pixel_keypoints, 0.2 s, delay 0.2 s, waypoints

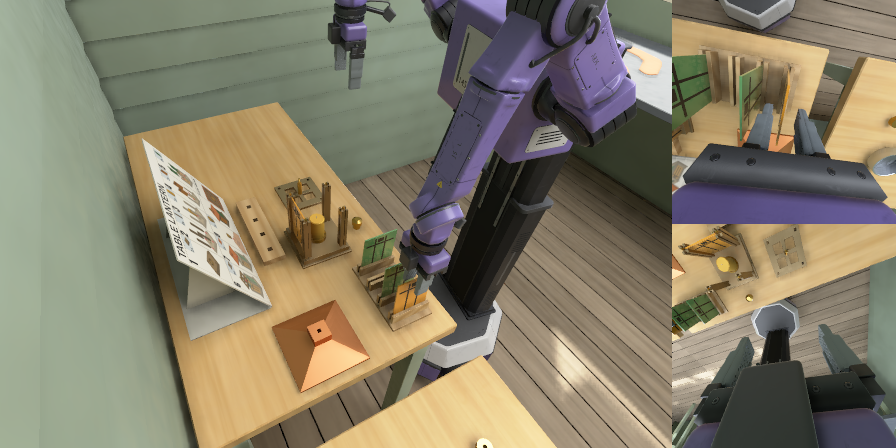R 27 -362 930, -2 69 72, -30 -69 66, 94. L 169 122 823, -2 70 72, 44 65 -62, 32. Base. Camera 806, 2 -69 -72

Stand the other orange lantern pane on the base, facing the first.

R513195499 L588532506581592517575582493 B499500501
